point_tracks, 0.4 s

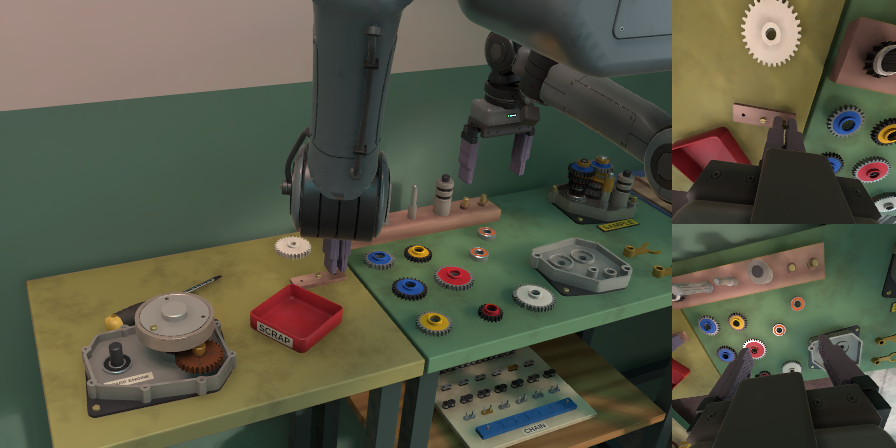R 263 -91 1249, -5 87 50, 91 -16 38, 94. L -1 63 1205, -6 87 50, 91 -16 39, 8. Base. Camera 682, 5 -87 -50
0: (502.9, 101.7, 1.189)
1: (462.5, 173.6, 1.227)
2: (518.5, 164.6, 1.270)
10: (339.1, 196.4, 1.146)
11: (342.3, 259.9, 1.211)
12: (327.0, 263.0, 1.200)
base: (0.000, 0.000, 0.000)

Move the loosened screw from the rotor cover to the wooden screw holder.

0: (502.9, 101.6, 1.189)
1: (462.5, 173.5, 1.227)
2: (518.5, 164.5, 1.270)
10: (339.2, 198.1, 1.148)
11: (340.4, 261.7, 1.211)
12: (329.1, 264.1, 1.203)
